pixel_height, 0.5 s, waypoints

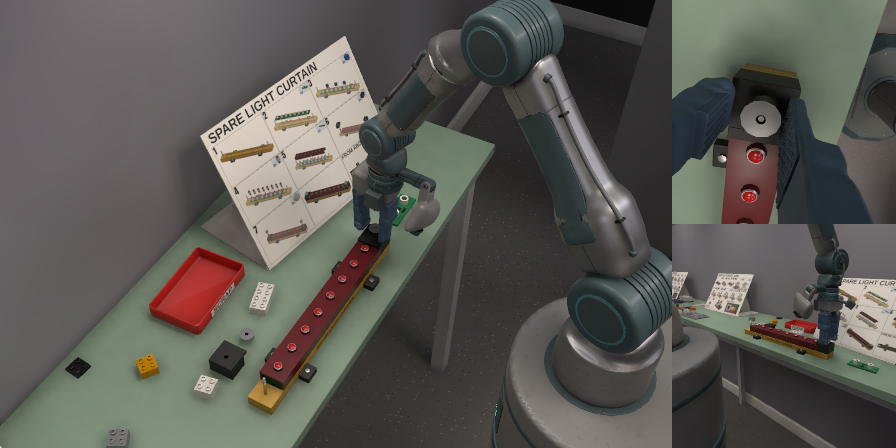R 88 1210 1169, 0 100 0, 81 0 -58, 36. Base. Camera 1276, 0 71 70, 100 0 0

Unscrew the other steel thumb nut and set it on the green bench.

R373234065500631500500 B500500500
